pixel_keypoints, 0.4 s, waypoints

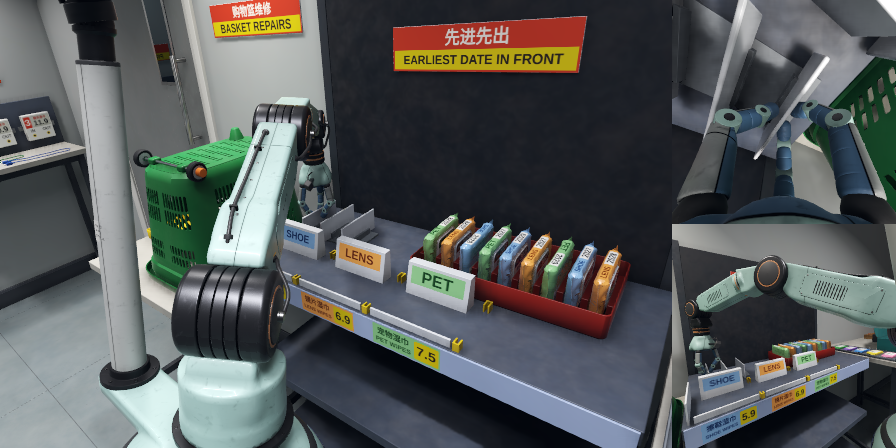R -49 -34 1257, 7 90 43, -78 -21 59, 15, tips 0 -15 146, 14 8 145, -13 8 145. Base. Camera 556, -8 -90 -43

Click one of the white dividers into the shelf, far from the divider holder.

R478426503485486506480484499t500506501i495498501m505498501 B500500500
